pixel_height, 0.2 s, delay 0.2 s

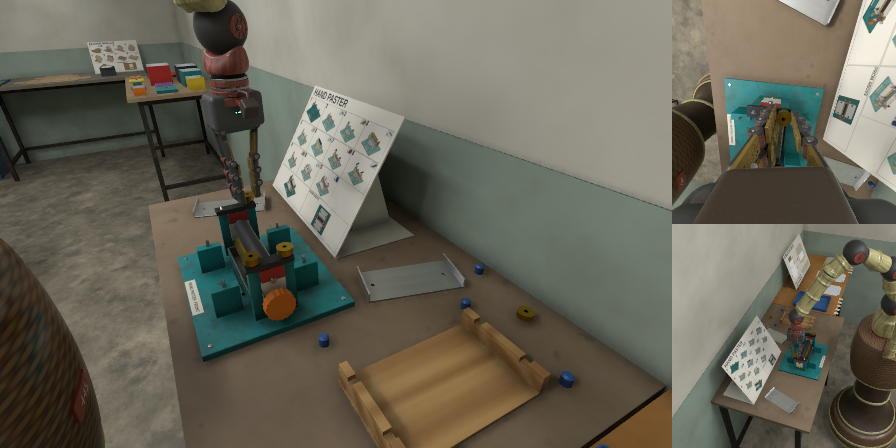R -181 290 670, 0 100 0, 82 0 58, 23. Base. Camera 433, -2 49 87, 100 3 0

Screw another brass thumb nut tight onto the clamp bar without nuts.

R247189142500602500491 B500500500
